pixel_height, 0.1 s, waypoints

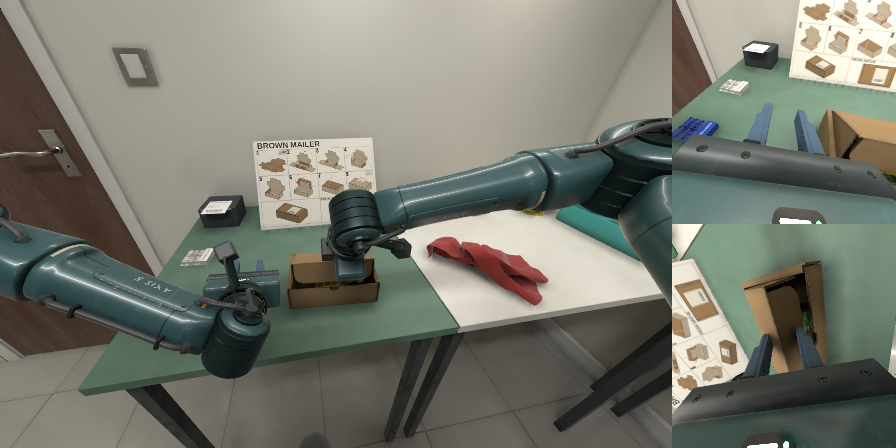R 16 319 360, -4 84 54, 8 54 -84, 34. L -179 314 344, -30 28 91, 95 15 27, 32. Base. Camera 424, 0 52 85, 100 0 0

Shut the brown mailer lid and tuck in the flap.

R343267096490501499513 L237253109491514526500 B500500500
